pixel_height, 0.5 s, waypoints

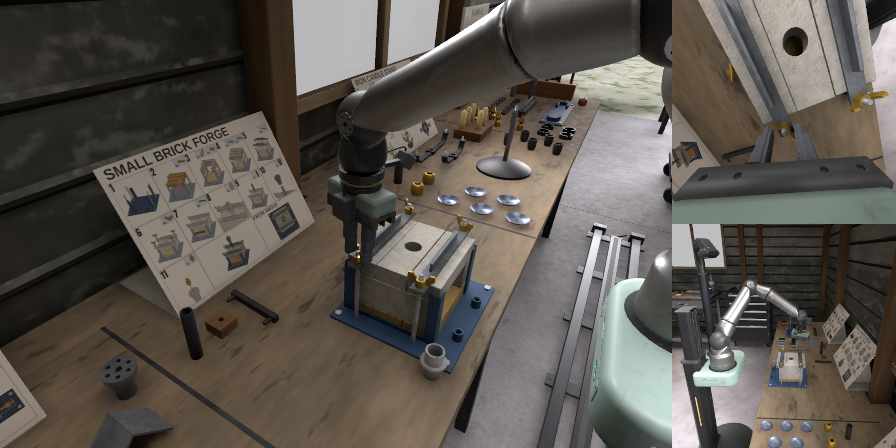R 38 402 578, -1 100 0, 63 0 -78, 29. Base. Camera 556, 0 52 86, 100 0 0

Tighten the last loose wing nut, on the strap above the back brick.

R358244165500487500515 B500500500
